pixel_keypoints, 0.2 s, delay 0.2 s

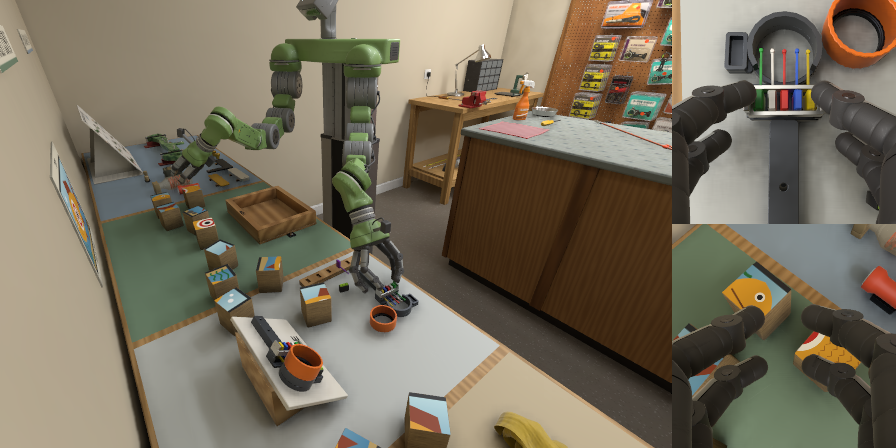R -518 -166 1104, -69 54 48, 20 -49 85, 22, tips 18 -19 147, 18 19 147, -18 20 146, -18 -20 146. L 114 137 789, 30 95 -5, -86 25 -44, 33, tips 19 24 147, 18 -25 146, -18 -44 147, -18 45 147. Base. Camera 1430, 0 -87 -50

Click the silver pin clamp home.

R364392497342431494351422501t500500500i500500500m500501500r500499500 L532508491539585498554575494t497500500i500502502m500499501r500500500 B500500500
